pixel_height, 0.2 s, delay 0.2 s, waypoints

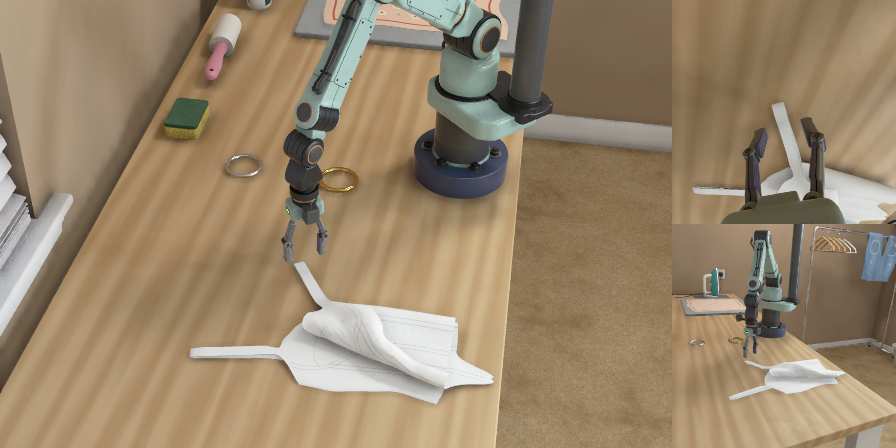R -43 1168 1375, 0 100 0, 93 0 37, 44. Camera 1216, 0 63 78, 100 -1 0

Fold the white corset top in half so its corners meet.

R302265014500499500500
